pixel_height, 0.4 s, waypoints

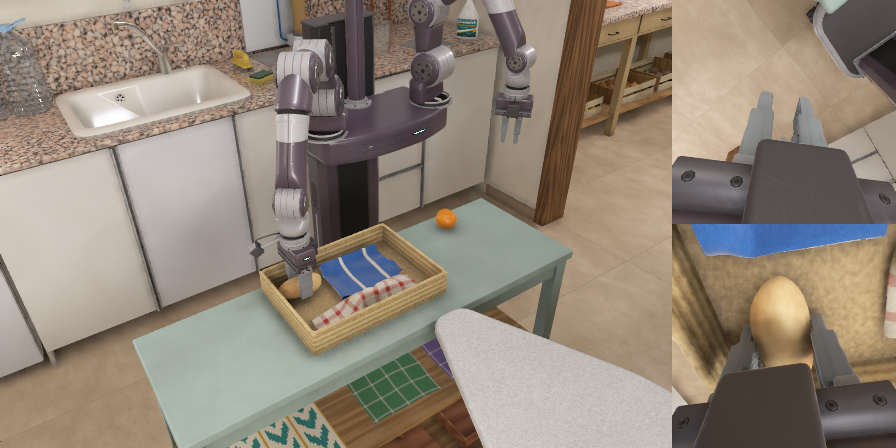R -123 813 995, 1 100 1, 53 1 -85, 47. L 459 681 1457, -1 100 1, -95 -1 31, 22. Base. Camera 844, -3 55 84, 100 5 0

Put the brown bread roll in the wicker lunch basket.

R299287023499500499498 L509136163500500500500 B500500500
